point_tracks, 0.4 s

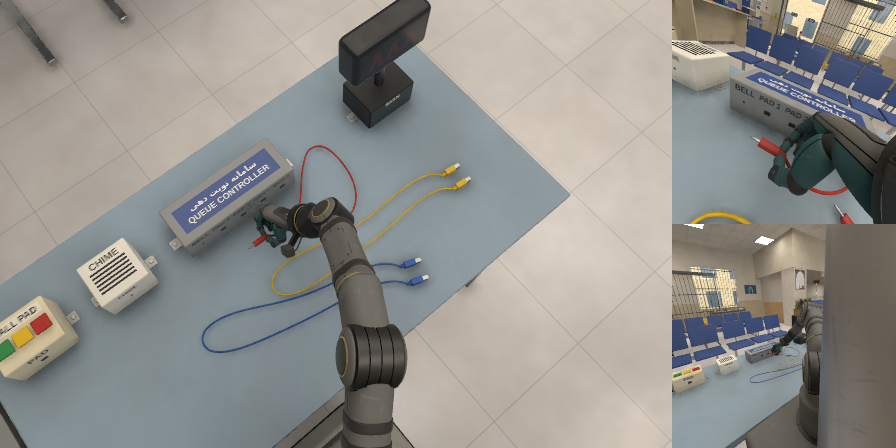R -149 28 1205, -35 58 74, -63 -73 27, 0, tips 15 28 90, 16 45 92, 6 37 56. Base. Camera 1183, 0 -35 -94
0: (280.2, 201.5, 1.116)
1: (266.8, 239.7, 1.202)
2: (261.1, 232.6, 1.207)
3: (0.015, 0.028, 0.090)
4: (0.016, 0.045, 0.092)
5: (0.006, 0.037, 0.056)
base: (0.000, 0.000, 0.000)

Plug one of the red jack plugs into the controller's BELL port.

0: (277.7, 211.4, 1.108)
1: (261.1, 245.2, 1.197)
2: (257.1, 237.1, 1.203)
3: (0.015, 0.031, 0.089)
4: (0.016, 0.043, 0.090)
